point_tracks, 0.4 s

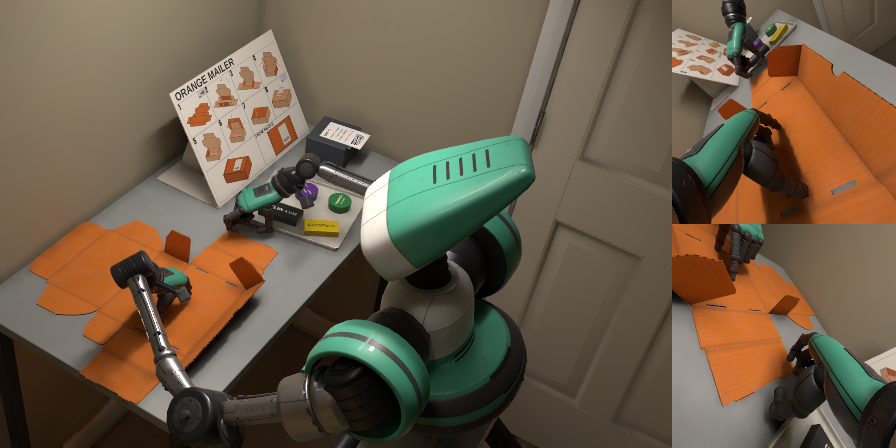R -209 22 2046, -27 76 59, -93 -6 -35, 28, tips 16 17 106, 16 76 108, 6 44 74, -10 40 66, -21 39 59. L -340 183 1831, -12 76 64, -46 53 -71, 67, tips 19 10 123, 14 -101 124, 6 -44 73, -10 -41 65, -21 -40 58. Base. Camera 2158, 12 -76 -64
0: (256.4, 191.9, 1.975)
1: (255.2, 233.0, 2.054)
2: (235.3, 231.9, 2.037)
3: (0.016, 0.017, 0.106)
4: (0.016, 0.076, 0.108)
5: (0.006, 0.044, 0.074)
6: (-0.010, 0.040, 0.066)
7: (-0.021, 0.039, 0.059)
10: (171.6, 269.1, 1.755)
11: (159.1, 323.6, 1.800)
12: (183.8, 298.5, 1.862)
13: (0.019, 0.010, 0.123)
14: (0.014, -0.101, 0.124)
15: (0.006, -0.044, 0.073)
16: (-0.010, -0.041, 0.065)
17: (-0.021, -0.040, 0.058)
base: (0.000, 0.000, 0.000)

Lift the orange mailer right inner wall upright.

0: (255.8, 199.5, 1.991)
1: (255.2, 240.1, 2.069)
2: (235.3, 239.1, 2.053)
7: (-0.022, 0.039, 0.060)
10: (169.5, 276.6, 1.763)
11: (160.3, 328.5, 1.815)
12: (180.9, 307.5, 1.866)
13: (0.015, 0.003, 0.124)
14: (0.015, -0.096, 0.126)
17: (-0.021, -0.039, 0.058)
